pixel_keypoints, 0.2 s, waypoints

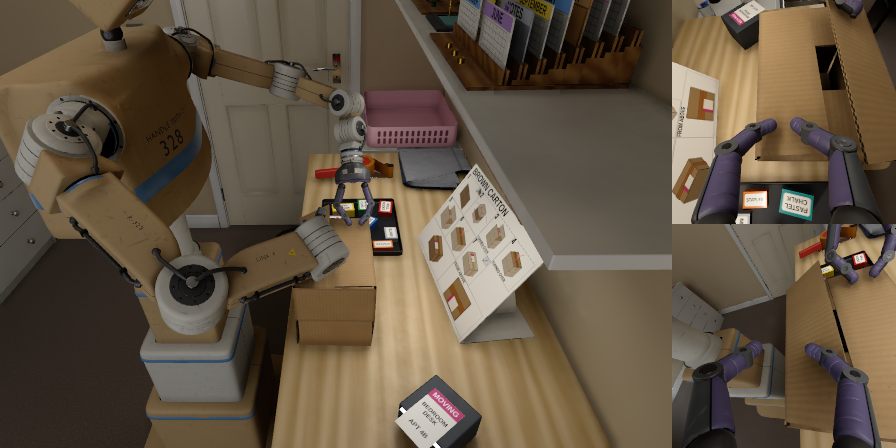R -78 48 967, -22 -4 97, 93 31 22, 50, tips 0 -34 146, 0 33 147. L 49 -10 1107, 5 100 -7, -100 5 5, 15, tips 0 15 146, 0 -16 147. Base. Camera 872, -2 -80 -60

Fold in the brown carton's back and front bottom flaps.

R471547516450538517483549513t500501500i500507500 L515427502509495503526494502t500505501i500500500 B500500500
